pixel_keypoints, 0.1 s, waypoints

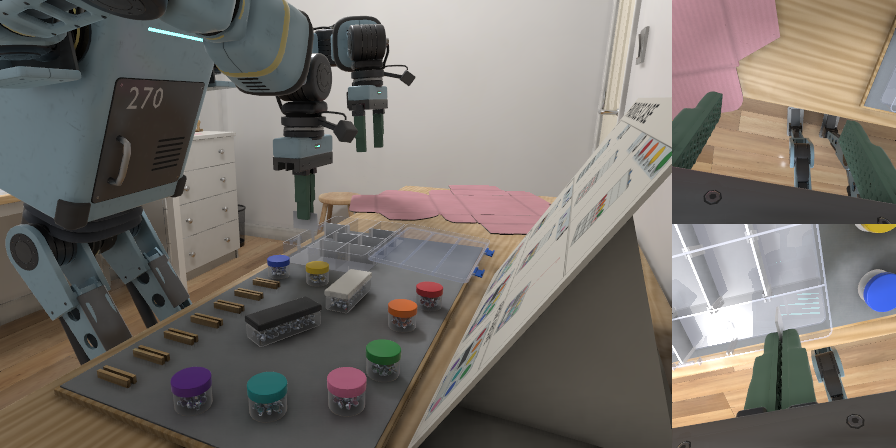R -50 -21 758, 0 97 26, -44 23 -87, 1. L 75 -174 1008, 6 97 24, -44 24 -87, 90. Base. Camera 265, 0 -97 -26

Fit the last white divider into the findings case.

R469378513474485510468488516 L531295500523384500542378500 B500500500
